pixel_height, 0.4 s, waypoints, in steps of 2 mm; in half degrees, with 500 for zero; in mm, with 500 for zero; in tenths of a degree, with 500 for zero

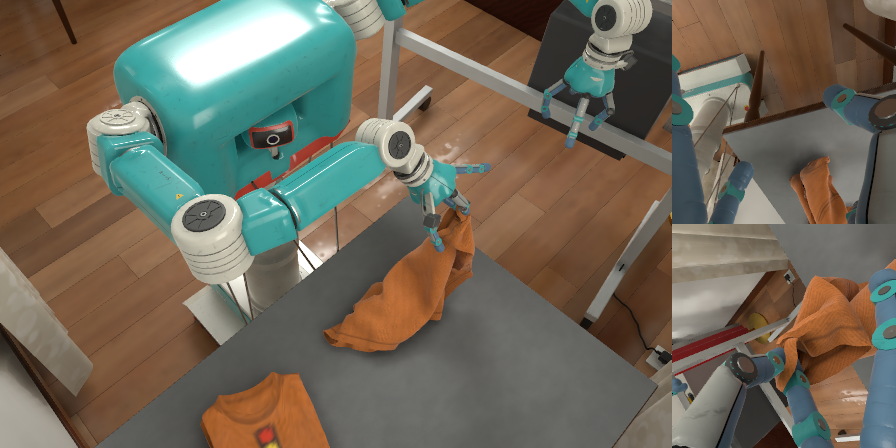R 213 801 611, 66 75 -2, -53 49 69, 0, tips 0 -3 123, 75 0 122, 0 3 127, -84 0 118. L 446 797 824, -10 99 -11, 95 6 -32, 73, tips 0 43 123, 90 0 114, 0 -43 123, -90 0 114. Base. Camera 1841, 0 81 59, 100 0 0

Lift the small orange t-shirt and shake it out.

R451198545493492497500t500531471i500500499m500449446r498500499 L569118522500500500499t500499500i504500496m500500500r496500496 B500500500
